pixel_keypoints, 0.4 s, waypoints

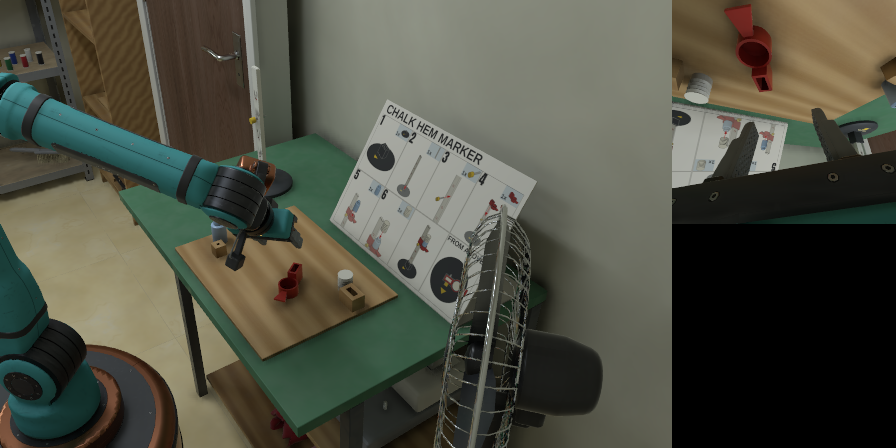R -107 31 1202, 25 33 91, -95 -8 29, 61. Camera 1611, 0 -83 -56

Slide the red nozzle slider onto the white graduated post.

R439537481473562493430557482
